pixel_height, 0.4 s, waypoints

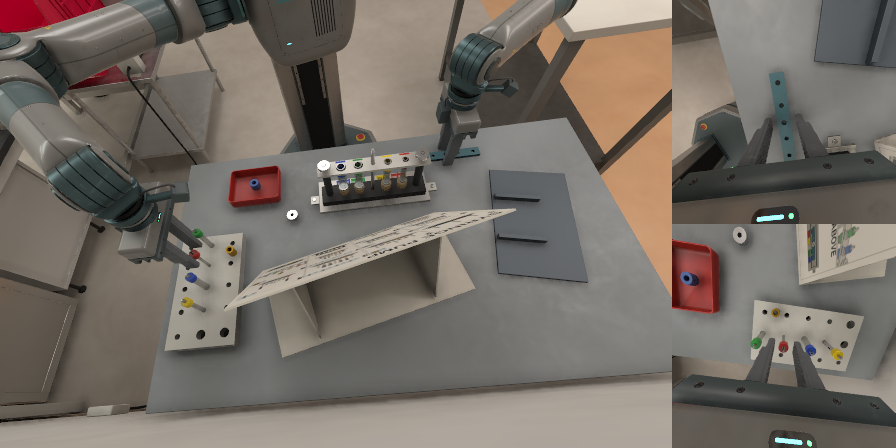R -356 558 239, 0 100 0, 7 0 -100, 34. L 216 646 528, 0 100 0, 7 0 -100, 44. Camera 659, -9 88 46, 99 10 0

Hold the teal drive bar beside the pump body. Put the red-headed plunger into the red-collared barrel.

R192253099500500500500 L445152013500500500460
